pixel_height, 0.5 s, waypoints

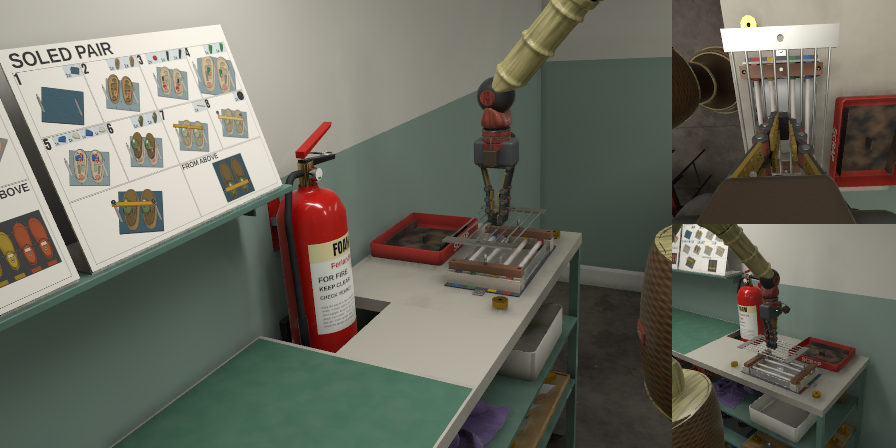R 331 501 1448, -1 100 0, -85 0 53, 13. Base. Camera 645, -3 32 95, 100 9 0

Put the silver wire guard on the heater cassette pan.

R501220115501500499487 B500500500
